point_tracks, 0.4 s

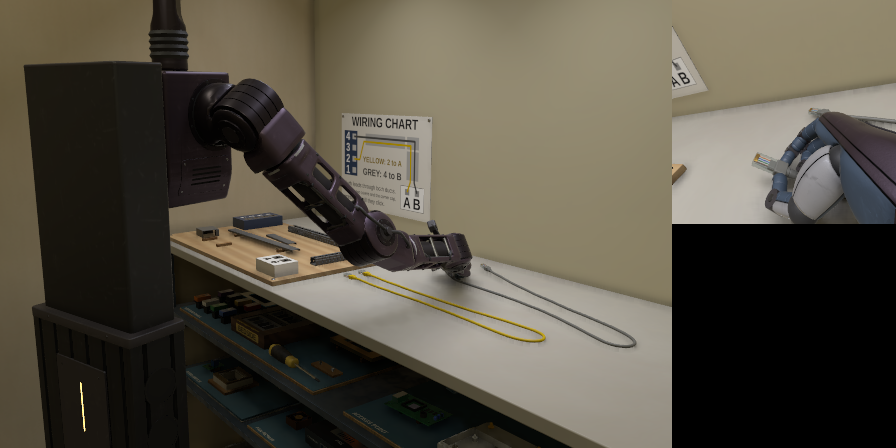R 247 104 1589, -44 39 81, 85 -10 51, 3, tips 14 27 90, 15 48 92, 6 37 57, -8 35 51, -18 34 46. Base. Camera 1287, 0 -98 -20
0: (469.6, 248.6, 1.492)
1: (435.5, 267.7, 1.583)
2: (443.0, 266.4, 1.595)
3: (0.014, 0.027, 0.090)
4: (0.015, 0.048, 0.092)
5: (0.006, 0.037, 0.057)
6: (-0.008, 0.035, 0.051)
7: (-0.018, 0.034, 0.046)
base: (0.000, 0.000, 0.000)

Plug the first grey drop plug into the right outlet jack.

0: (469.7, 248.8, 1.492)
1: (436.0, 267.6, 1.584)
2: (442.5, 266.5, 1.594)
3: (0.016, 0.041, 0.083)
4: (0.018, 0.035, 0.083)
5: (0.006, 0.037, 0.054)
6: (-0.008, 0.035, 0.048)
7: (-0.018, 0.035, 0.043)
